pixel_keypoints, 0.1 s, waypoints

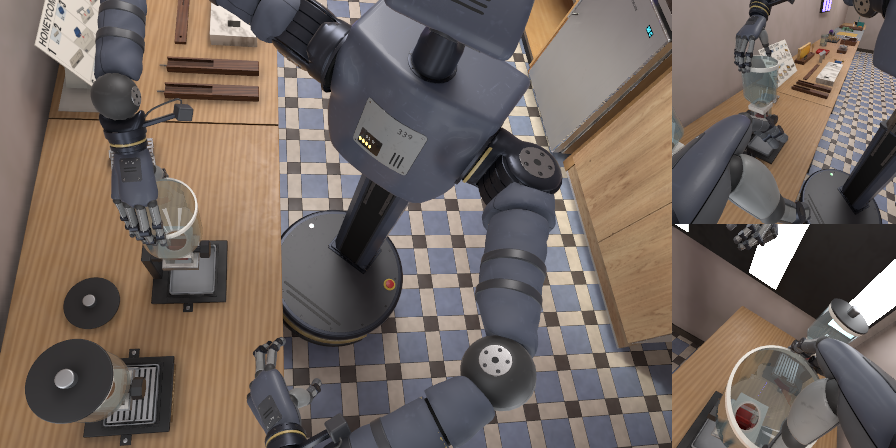R -328 -29 893, 0 42 91, 8 91 -42, 96, tips 15 -22 118, 21 115 120, 4 112 123, -12 108 121, -28 102 104. L -68 241 808, 27 -15 95, 72 69 -9, 76, tips 15 -1 124, 23 -92 125, 7 -92 126, -10 -40 65, -21 -39 59. Base. Camera 2020, 15 -39 -91

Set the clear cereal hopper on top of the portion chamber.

R299434501328439501323522503t497513503i497480506m501491502r501494501l500501499 L431762500480739500440679500t500500500i500500500m500500500r500500500l500500500 B500500500
